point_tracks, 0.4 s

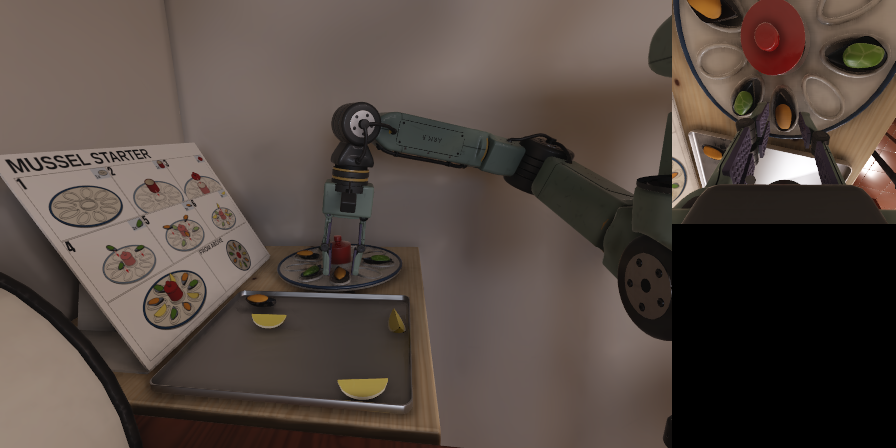R 10 71 671, -9 97 24, 100 10 -2, 38. Base. Camera 270, -5 -97 -24
0: (347.1, 197.2, 0.642)
1: (324.7, 260.4, 0.672)
2: (356.5, 263.6, 0.671)
base: (0.000, 0.000, 0.000)

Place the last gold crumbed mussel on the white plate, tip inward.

0: (319.0, 186.1, 0.617)
1: (300.6, 256.0, 0.633)
2: (332.7, 253.9, 0.652)
